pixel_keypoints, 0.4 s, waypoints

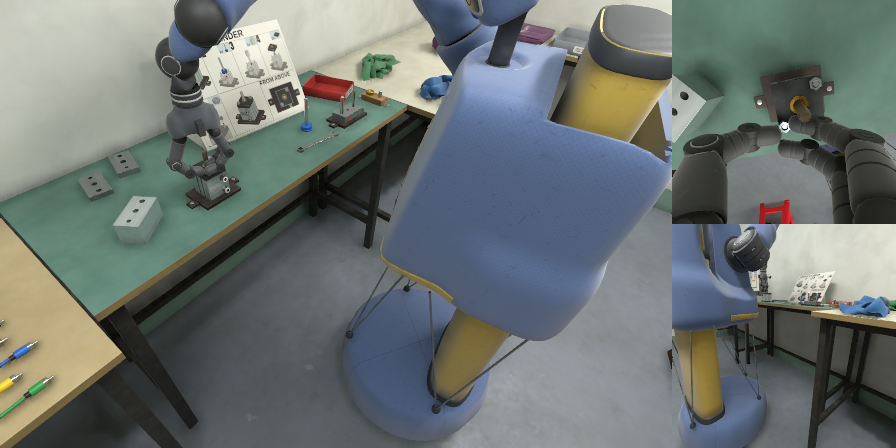R -312 -124 873, -4 72 69, 80 -39 46, 1, tips 0 -14 159, 15 14 161, -15 4 156. Base. Camera 1420, 4 -72 -69

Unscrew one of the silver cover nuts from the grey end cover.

R357354499361421505374423491t500496500i500503499m500512503 B500500500
